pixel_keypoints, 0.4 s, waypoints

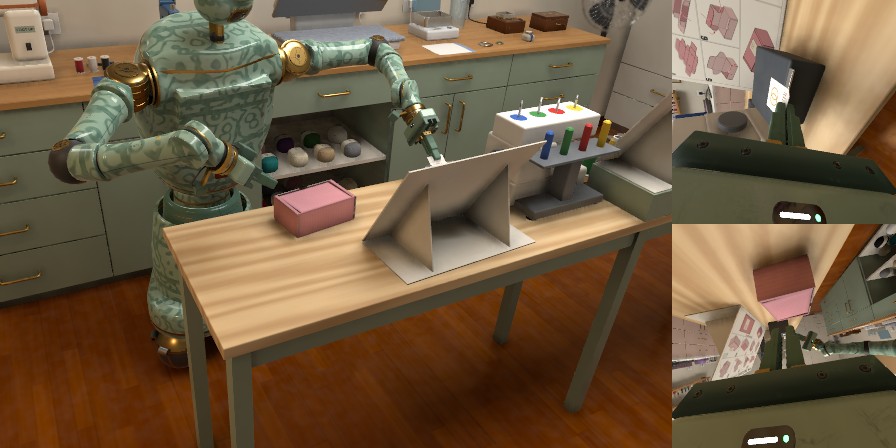R -148 -94 1312, 62 29 72, -58 -45 68, 7. L 270 -183 1610, 36 88 -31, -30 43 85, 0. Base. Camera 1515, 5 -85 -52

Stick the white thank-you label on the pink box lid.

R392405500437440498429430502 L579322494596377492597373496 B500500500
